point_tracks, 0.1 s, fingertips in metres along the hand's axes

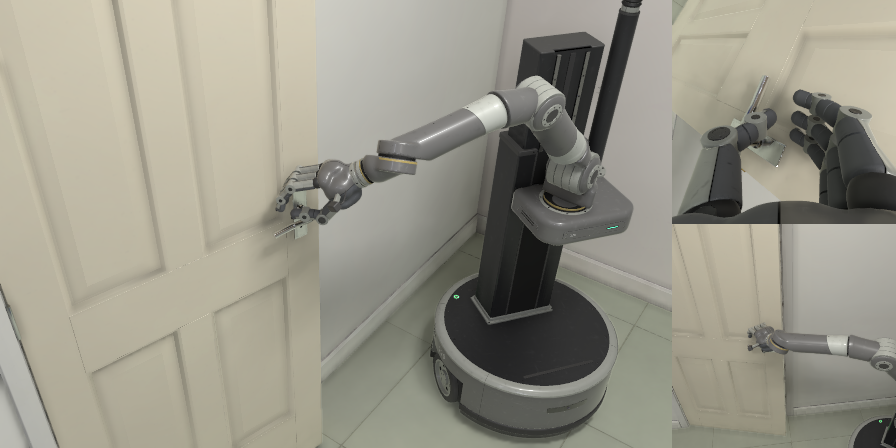R -97 -43 1622, -81 35 47, -55 -74 -39, 19, tips 0 -22 176, 30 20 178, 0 20 178, -30 20 178. Camera 1934, 0 -81 -59
0: (335.0, 184.4, 1.566)
1: (297.1, 210.5, 1.630)
2: (287.3, 197.6, 1.615)
3 thumb: (0.000, -0.022, 0.176)
4 index: (0.030, 0.020, 0.178)
5 middle: (0.000, 0.020, 0.178)
6 ring: (-0.030, 0.020, 0.178)

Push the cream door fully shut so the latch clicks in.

0: (327.6, 179.4, 1.585)
1: (290.4, 205.6, 1.649)
2: (280.5, 192.6, 1.633)
3 thumb: (0.000, -0.023, 0.176)
